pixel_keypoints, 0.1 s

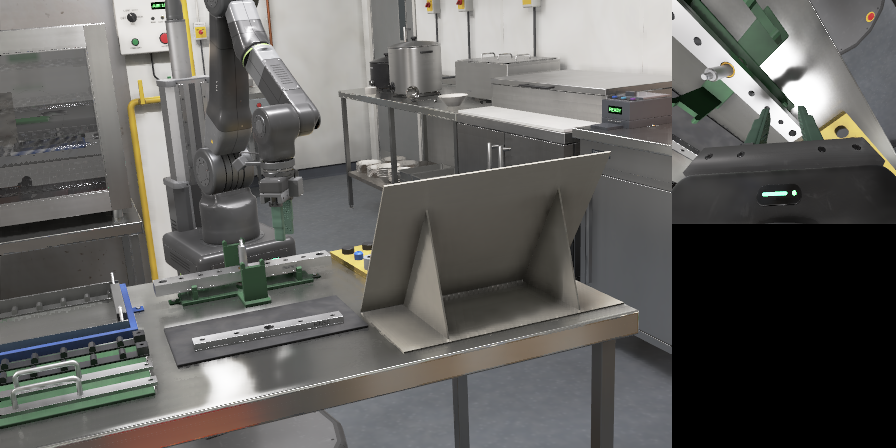R -107 16 1612, 7 96 26, 28 -27 92, 40. Base. Camera 524, -8 -96 -26

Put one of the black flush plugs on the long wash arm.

R452422509451512510465500508 B500500500
